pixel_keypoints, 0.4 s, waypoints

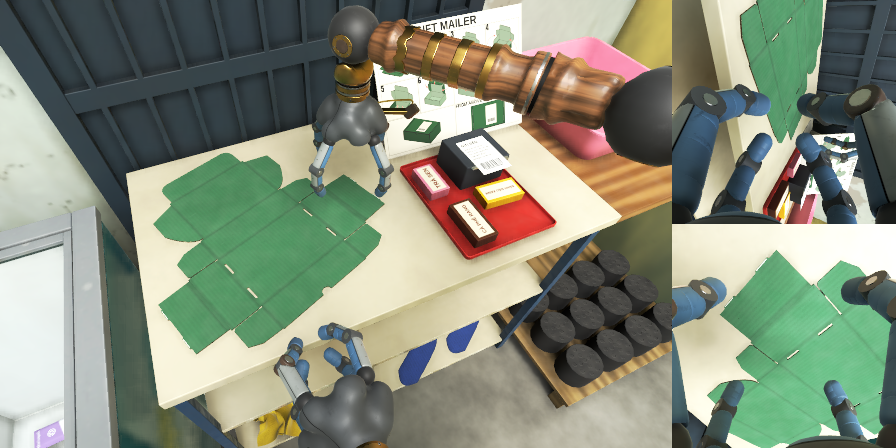R 30 -116 838, 0 62 78, -71 55 -43, 147, tips 0 -83 179, 83 0 179, 0 83 179, -83 0 179. L -32 196 607, -36 -40 84, -77 -39 -51, 44, tips 0 32 179, 32 0 179, 0 -32 179, -32 0 179. Base. Camera 1530, 0 -62 -78

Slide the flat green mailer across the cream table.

R513372543539408538484469539t500500500i501500500m500501500r500500500 L507796564462698553495711554i500500500m500500500r500500500 B500500500
